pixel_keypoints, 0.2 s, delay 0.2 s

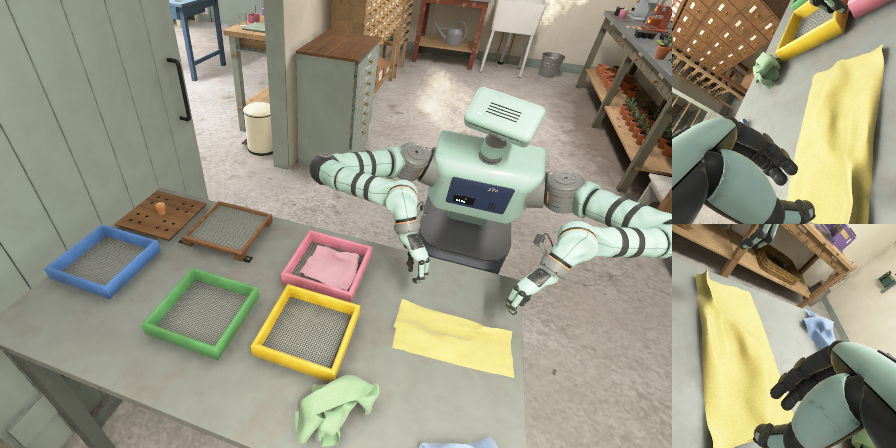R 205 128 1020, -4 79 61, 37 58 -73, 24, tips 12 21 104, 18 58 106, 3 57 105. L 441 198 952, -6 79 62, 85 -28 44, 25, tips 13 -21 105, 18 -57 105, 4 -58 106. Base. Camera 858, 4 -77 -63

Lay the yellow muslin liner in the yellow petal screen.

R586518495572560499582580495t500500500 L697567495687614498672625497t500500500i500499500m500500500 B500500500
